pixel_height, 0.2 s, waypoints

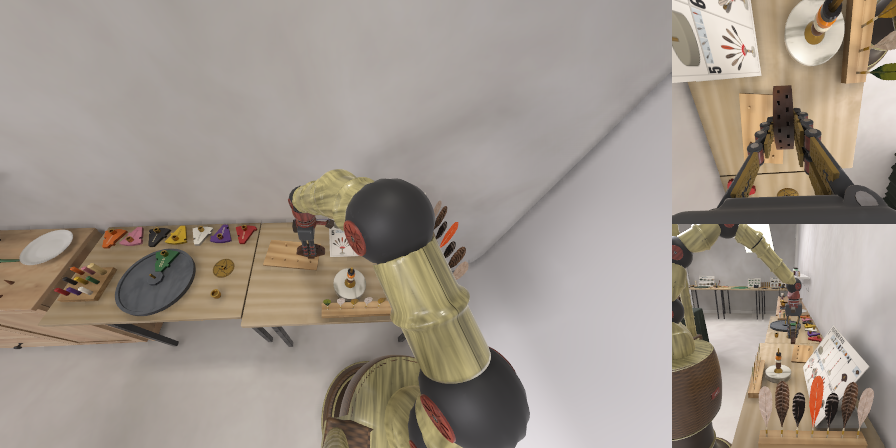R -98 754 467, -1 100 1, 0 1 -100, 27. Base. Camera 938, 0 79 62, 100 0 0

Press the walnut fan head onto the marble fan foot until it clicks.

R319252207499498499473
